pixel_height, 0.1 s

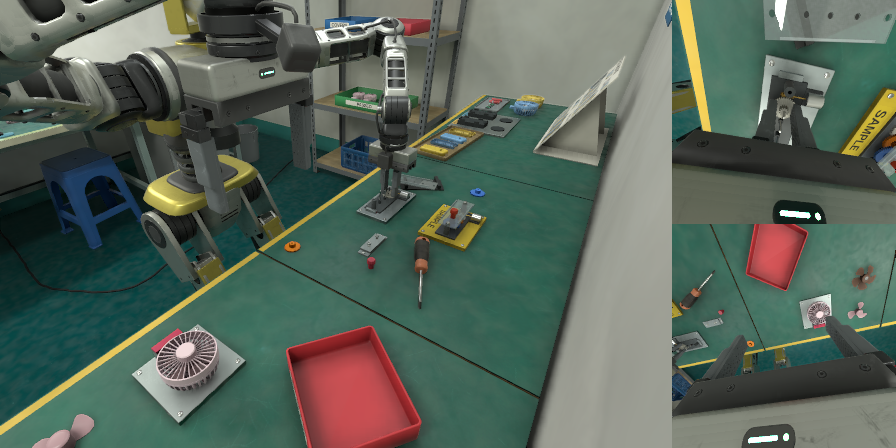R -79 171 343, 0 100 0, -61 0 -79, 110. L 135 453 822, 0 100 0, 79 0 -61, 20. Base. Camera 485, -1 56 83, 100 1 0

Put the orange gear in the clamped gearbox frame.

L389187038
